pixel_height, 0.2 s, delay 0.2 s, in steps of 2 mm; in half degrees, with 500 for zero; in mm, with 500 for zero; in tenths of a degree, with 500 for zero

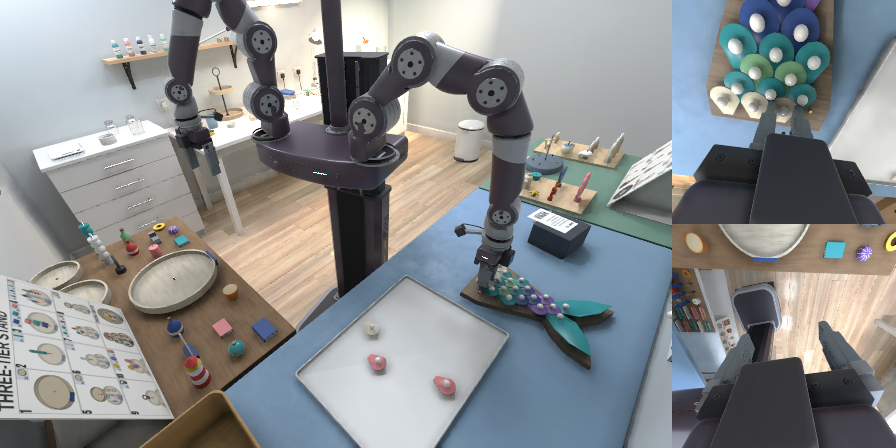R -433 389 884, 0 100 0, -83 0 56, 94. L 359 651 611, 1 100 0, -72 0 -69, 24. Base. Camera 1489, -4 58 81, 100 8 0

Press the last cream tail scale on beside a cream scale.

R203166550500500500500 L486273427500501500500 B500500500
